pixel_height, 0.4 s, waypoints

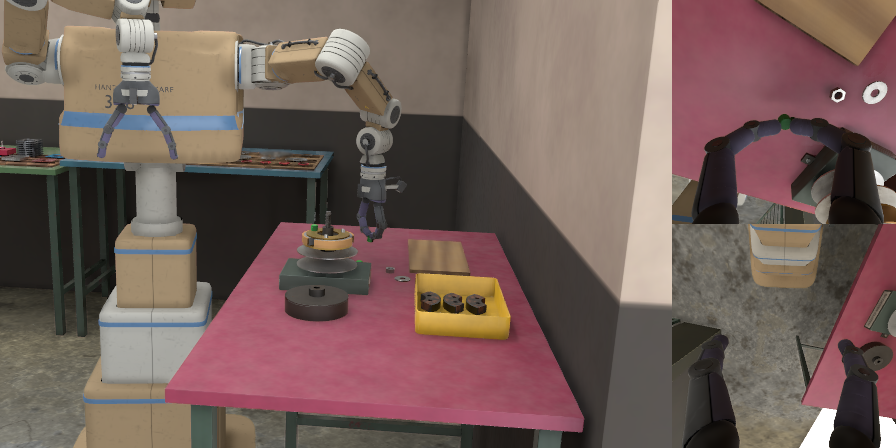R -406 233 1557, 0 100 0, 100 0 9, 126, tips 0 -74 146, 0 74 147. L 96 451 1741, 0 100 0, 42 0 -91, 8, tips 0 14 131, 0 -11 131. Base. Camera 513, 1 23 97, 100 -3 0

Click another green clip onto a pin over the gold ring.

R137151280500500500500 L354213142500500500492t500491494i500514492 B500500500
